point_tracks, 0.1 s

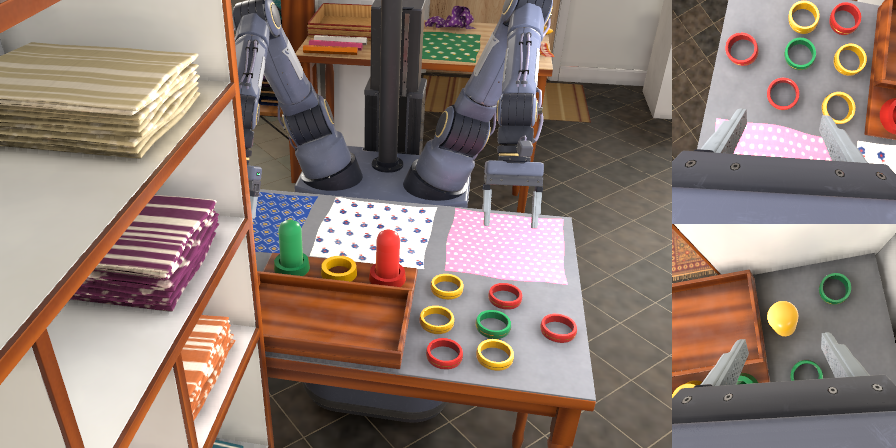R -220 -2 1418, -13 99 8, -96 -14 25, 84. L 354 -5 1434, -4 100 6, -99 -5 11, 84. Base. Camera 940, -2 -84 -55
0: (232.3, 162.6, 1.408)
1: (249.6, 225.8, 1.405)
2: (201.8, 218.5, 1.430)
10: (513.1, 161.2, 1.427)
11: (483.7, 219.2, 1.440)
12: (535.7, 221.7, 1.428)
base: (0.000, 0.000, 0.000)

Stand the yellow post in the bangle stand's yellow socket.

0: (232.3, 164.4, 1.409)
1: (249.6, 227.6, 1.405)
2: (201.8, 220.3, 1.431)
10: (513.1, 161.2, 1.426)
11: (483.7, 219.2, 1.440)
12: (535.7, 221.8, 1.428)
